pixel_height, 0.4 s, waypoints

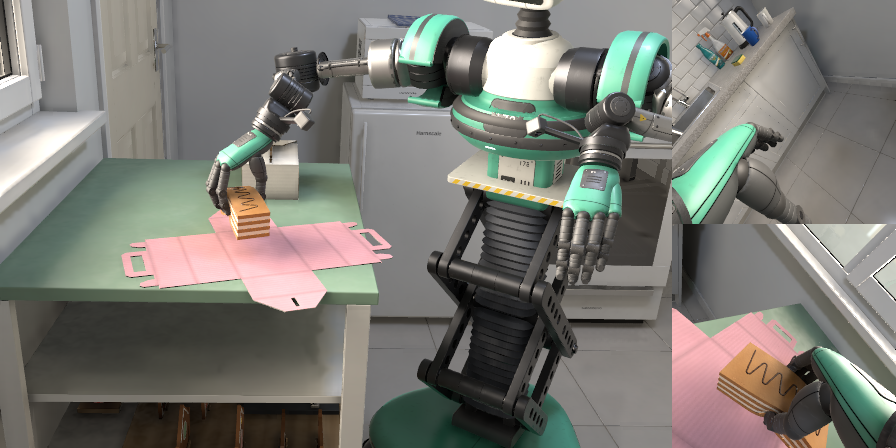R -158 430 1207, 0 100 0, -89 0 -46, 40, tips 18 16 125, 21 71 126, 4 71 126, -12 72 122, -27 73 109. L 362 401 948, 1 100 0, 41 0 91, 96, tips 15 13 123, 21 -106 124, 4 -106 125, -13 -107 122, -28 -104 102. Base. Camera 506, 1 36 93, 100 -4 0

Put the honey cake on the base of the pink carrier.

R256230041500507500485t500504500i500498500m500499500r500500500l500500500 L570257105500500500500t500499500m500500500 B500500500
